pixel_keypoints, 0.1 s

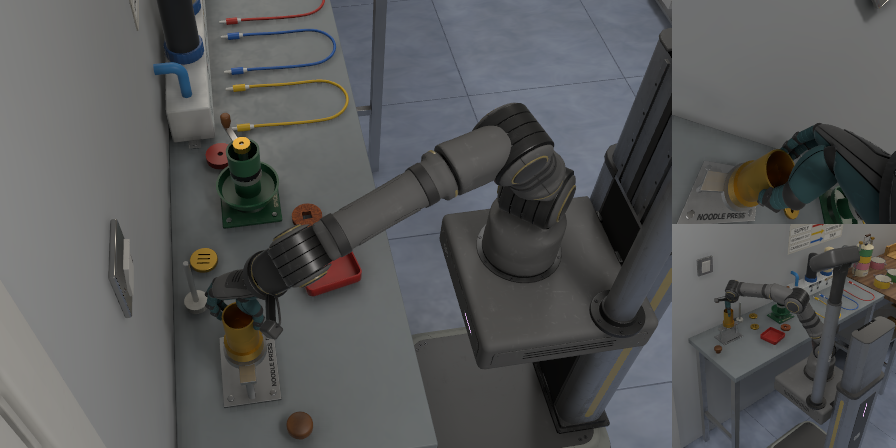R -142 135 1116, 3 62 78, -92 -28 26, 44, tips 12 9 105, 18 66 106, 3 65 105. Base. Camera 1118, -1 -62 -79

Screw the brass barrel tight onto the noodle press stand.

R392567499411655496392620503t500503500i500499500m500499500 B500500500
